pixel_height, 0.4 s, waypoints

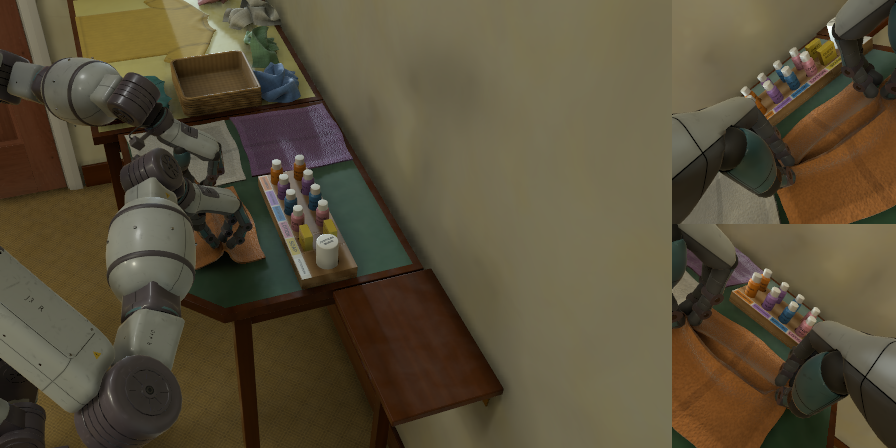R -208 1074 1102, -1 100 0, 89 1 46, 4, tips 22 52 152, 30 72 154, 6 81 153. L -266 1078 1276, -1 100 -1, -98 -2 -19, 1, tips 22 -44 154, 30 -65 155, 6 -65 154. Base. Camera 1134, 2 68 73, 100 -3 0

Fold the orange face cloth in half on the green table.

R216233077500500500496t502512496i499490497m500500500 L199179076500499499499t502480493i499512495m500505498 B500500500
